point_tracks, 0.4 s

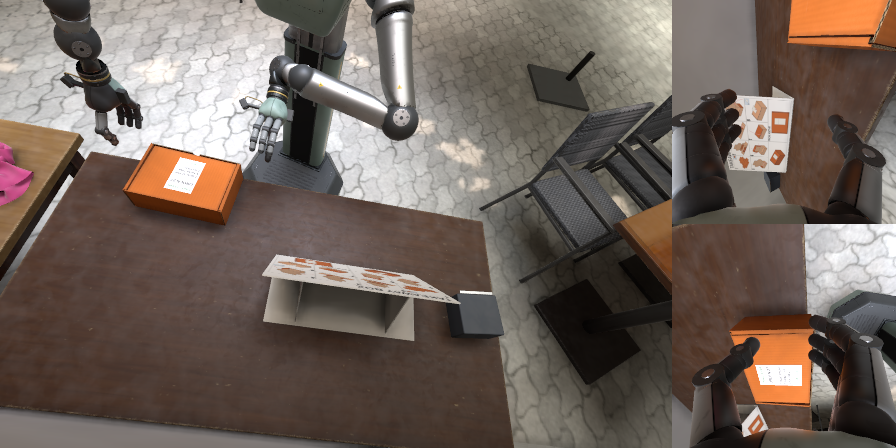R -570 -249 836, -18 55 82, 15 -80 58, 57, tips 0 -38 145, 23 37 147, 0 37 147, -23 37 147. L -198 -200 878, -22 98 0, -8 -2 100, 105, tips 0 62 145, 23 -61 147, 0 -61 147, -23 -61 146. Base. Camera 883, 16 -46 -87
0: (101.2, 88.7, 0.738)
1: (112.4, 138.6, 0.814)
2: (128.0, 120.3, 0.858)
3: (0.000, -0.038, 0.145)
4: (0.023, 0.037, 0.147)
5: (0.000, 0.037, 0.147)
6: (-0.023, 0.037, 0.147)
10: (273.5, 109.4, 0.878)
11: (267.2, 155.8, 0.940)
12: (260.6, 146.3, 0.816)
13: (0.000, 0.062, 0.145)
14: (0.023, -0.061, 0.147)
15: (0.000, -0.061, 0.147)
16: (-0.023, -0.061, 0.146)
base: (0.000, 0.000, 0.000)

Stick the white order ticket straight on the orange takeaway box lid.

0: (97.3, 87.8, 0.736)
1: (108.7, 138.1, 0.811)
2: (124.8, 119.4, 0.856)
3: (0.000, -0.039, 0.145)
6: (-0.023, 0.038, 0.147)
10: (273.4, 109.6, 0.878)
11: (267.2, 156.0, 0.941)
12: (260.5, 146.4, 0.815)
